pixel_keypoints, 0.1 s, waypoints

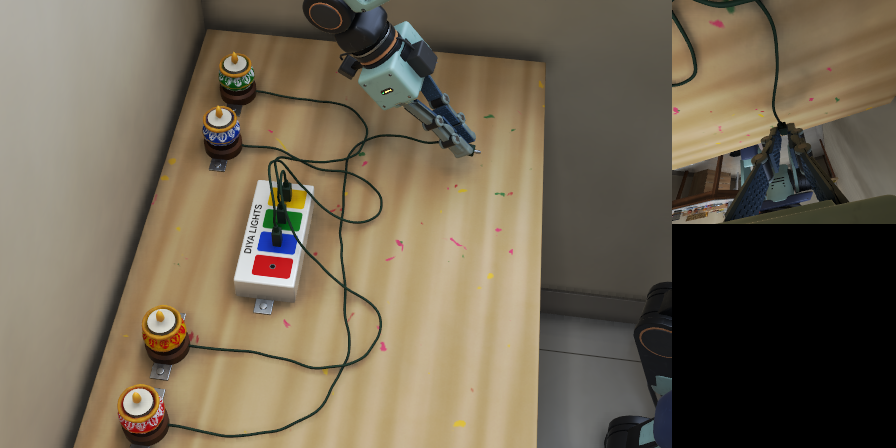R 173 -120 1380, 62 59 52, 26 -78 57, 13. Base. Camera 1106, 0 -59 -81

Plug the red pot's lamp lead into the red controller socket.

R575295431592401456594385451 B500500500
